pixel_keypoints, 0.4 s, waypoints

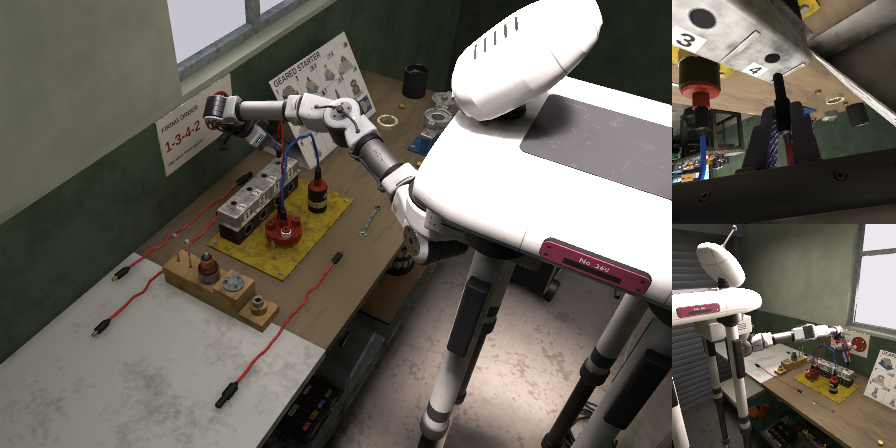R -169 -224 1663, 58 28 76, -51 -61 61, 13. Base. Camera 1145, 4 -73 -68

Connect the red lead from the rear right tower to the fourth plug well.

R410361506441390508438385503 B500500500
